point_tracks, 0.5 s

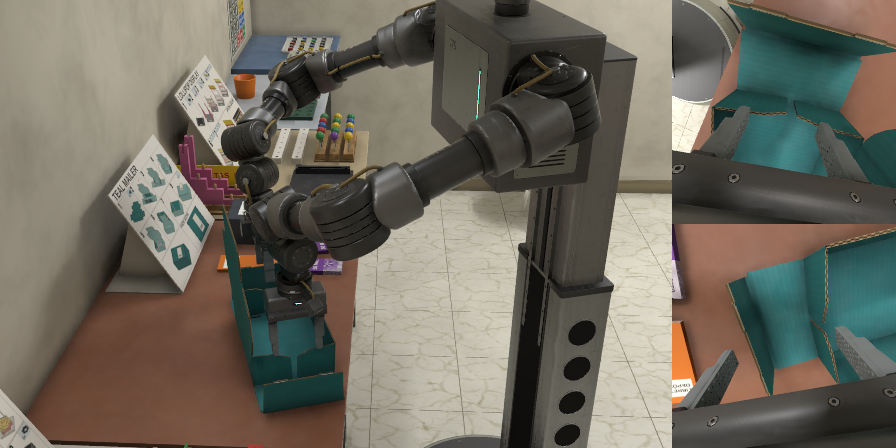R -156 95 1839, 5 95 31, 24 28 -93, 108. L -74 229 1584, 2 89 45, -97 13 -21, 74. Camera 1006, -1 -89 -45
0: (259.7, 214.4, 1.802)
1: (259.5, 256.9, 1.898)
2: (269.1, 276.2, 1.779)
10: (293.5, 289.5, 1.530)
11: (272.0, 347.4, 1.575)
12: (320.1, 339.5, 1.594)

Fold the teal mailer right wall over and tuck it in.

0: (263.7, 247.9, 1.801)
1: (262.1, 284.2, 1.905)
2: (272.3, 310.4, 1.791)
10: (295.6, 295.7, 1.536)
11: (273.6, 353.2, 1.580)
12: (322.1, 345.2, 1.600)
